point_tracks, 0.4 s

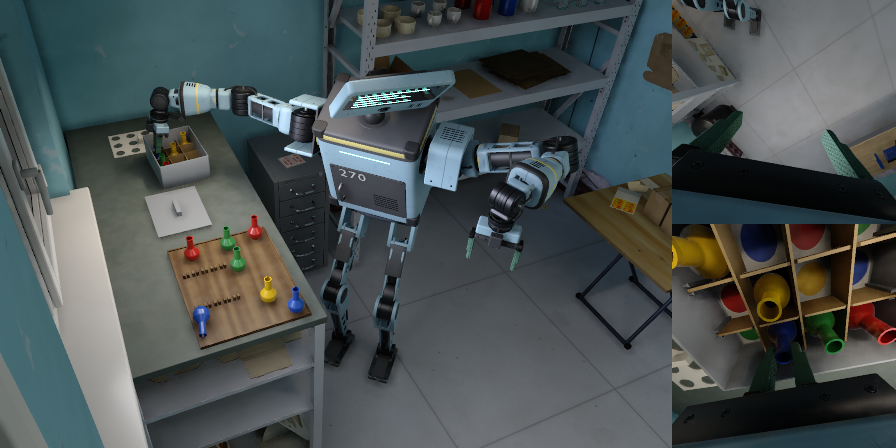R -695 -295 2339, -22 81 54, 47 58 -67, 21. L 426 96 1653, -3 77 64, 93 26 -27, 110. Base. Camera 1376, 3 -77 -64
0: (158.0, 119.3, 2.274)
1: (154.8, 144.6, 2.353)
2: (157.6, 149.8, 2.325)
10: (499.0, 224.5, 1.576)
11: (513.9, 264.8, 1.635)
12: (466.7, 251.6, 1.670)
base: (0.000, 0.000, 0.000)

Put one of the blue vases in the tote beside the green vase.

0: (157.9, 119.5, 2.274)
1: (154.4, 143.9, 2.358)
2: (158.3, 151.0, 2.321)
10: (499.0, 224.7, 1.576)
11: (513.8, 264.9, 1.635)
12: (466.7, 251.7, 1.670)
